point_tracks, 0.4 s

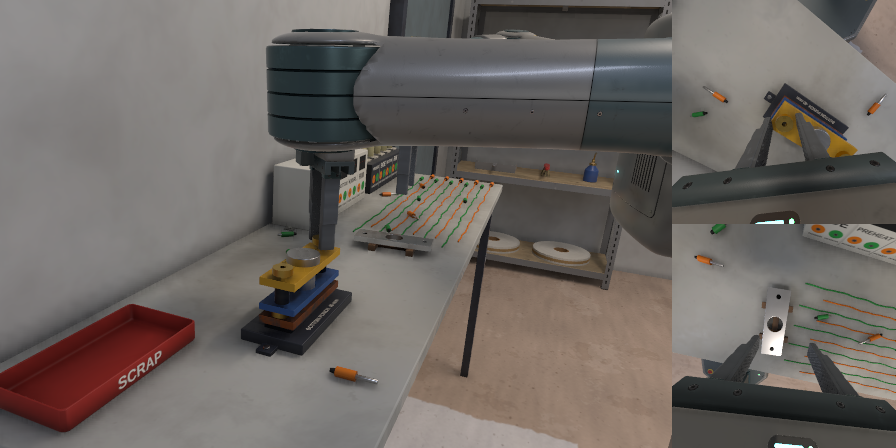R 154 -88 1165, -5 95 29, 28 -27 92, 84. L -24 22 865, -6 95 29, 35 29 -89, 41. Base. Camera 1194, 6 -95 -29
0: (409.6, 128.9, 1.130)
1: (400.7, 188.1, 1.118)
2: (408.0, 178.8, 1.213)
10: (324.2, 164.3, 0.830)
11: (326.6, 242.2, 0.838)
12: (314.6, 230.5, 0.892)
base: (0.000, 0.000, 0.000)

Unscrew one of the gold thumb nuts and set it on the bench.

0: (409.6, 128.9, 1.130)
1: (400.7, 188.2, 1.118)
2: (408.1, 178.8, 1.213)
10: (324.1, 164.1, 0.830)
11: (326.7, 236.8, 0.862)
12: (314.5, 235.2, 0.867)
